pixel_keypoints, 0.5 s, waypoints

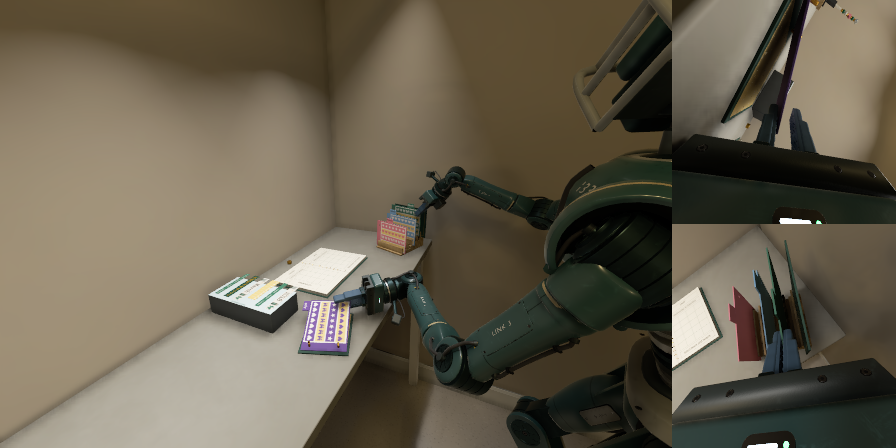R 332 -46 1221, -43 58 69, 76 -18 62, 2. L 7 210 815, -97 20 -13, -8 -80 -59, 18. Base. Camera 510, -5 -95 -31

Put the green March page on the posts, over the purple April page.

R604410473583442478584442472 L548597510504595491507628529 B500500500
